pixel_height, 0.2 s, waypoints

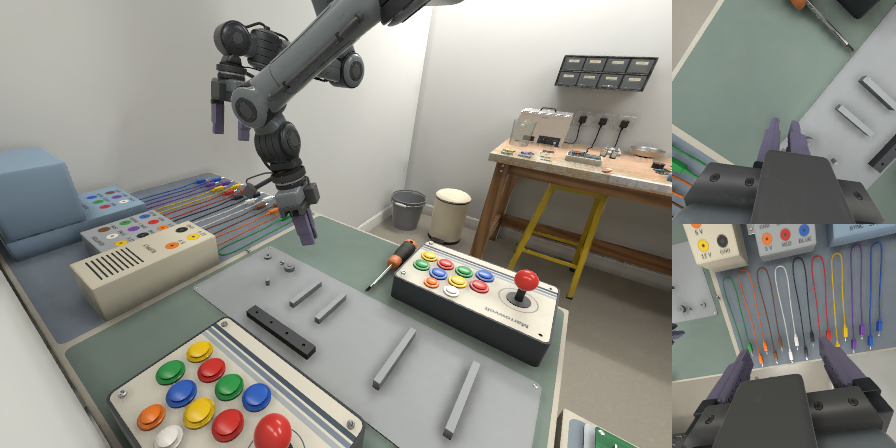R -262 177 798, -10 99 -13, -80 0 60, 94. L -46 345 574, 28 96 -4, -16 0 -99, 15. Base. Camera 400, 2 48 88, 100 -4 0

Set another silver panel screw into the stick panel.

R230131223 L291236052503547509500 B500500500
